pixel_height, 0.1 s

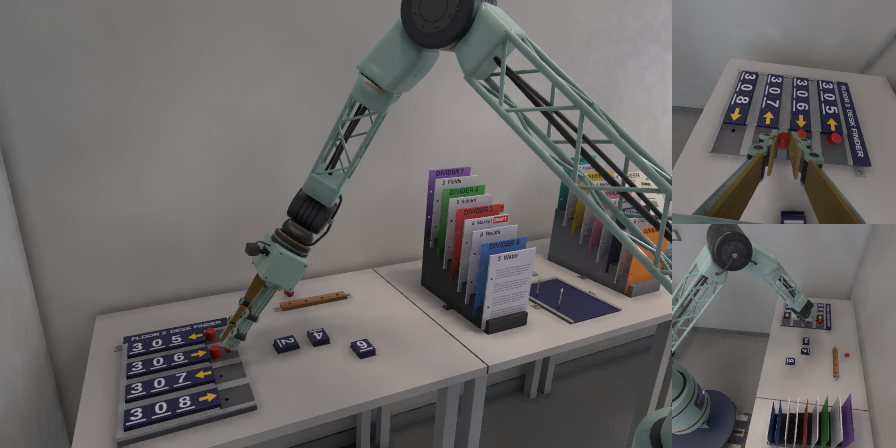R -233 557 879, -53 82 -19, -34 0 94, 21. Base. Camera 639, 0 31 95, 100 0 0

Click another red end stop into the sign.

R229339082494497515479
